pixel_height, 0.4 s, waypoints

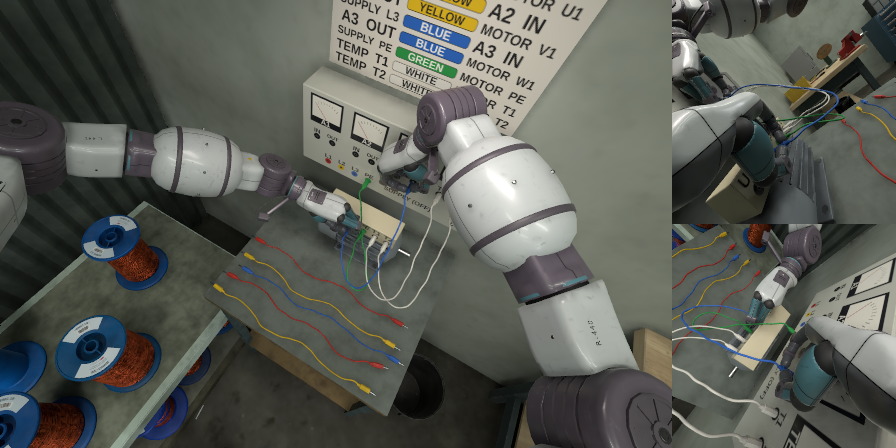R 219 583 469, 48 88 2, -77 41 50, 0, tips 25 44 133, 30 69 136, 9 55 79. L 96 740 441, 60 80 -9, -72 58 37, 0, tips 24 -45 133, 27 -70 136, 9 -55 79. Base. Camera 879, 7 85 53, 100 -8 0

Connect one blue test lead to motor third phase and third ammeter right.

R408187296500500500501t501499500i500501500m500500500 L349230139500500500501t500502500i500496499m500500511 B500500500
